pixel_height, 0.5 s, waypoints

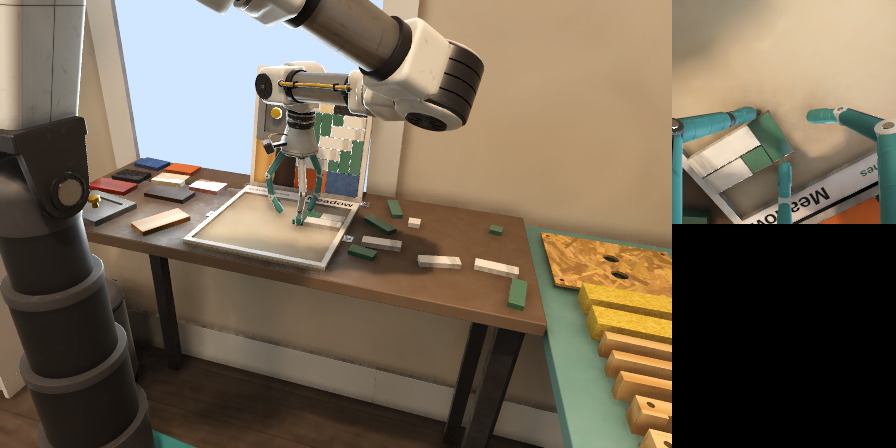R -71 453 911, -5 100 1, -24 -3 97, 67, tips 0 -41 199, 30 17 198, -38 23 200. Base. Camera 477, 2 47 88, 100 -5 0

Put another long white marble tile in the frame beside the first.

R312202054505484497533t500482500i521512501m488507500
